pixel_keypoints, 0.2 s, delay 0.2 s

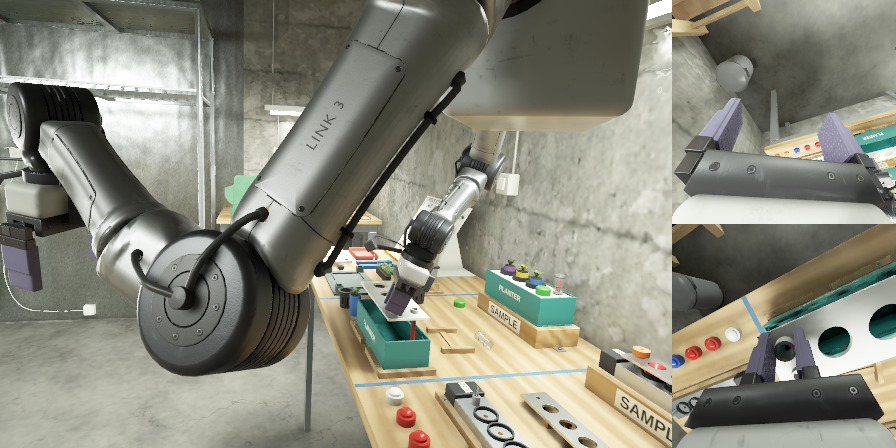R 125 171 887, -40 89 20, 8 -18 98, 25. L -329 48 512, -9 96 27, 32 -23 92, 94. Base. Camera 1345, 4 -98 -18

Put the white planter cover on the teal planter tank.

R581557504557633518557627491 L224412500 B500500500
